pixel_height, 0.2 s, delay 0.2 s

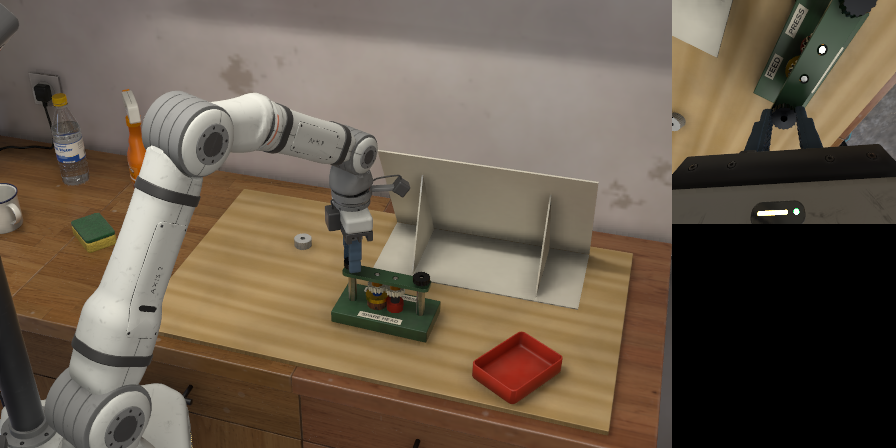R 6 951 1325, -1 100 0, 23 0 -97, 28. Base. Camera 1077, -1 55 83, 100 2 0

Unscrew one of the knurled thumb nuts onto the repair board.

R351258128501463500515 B500500500
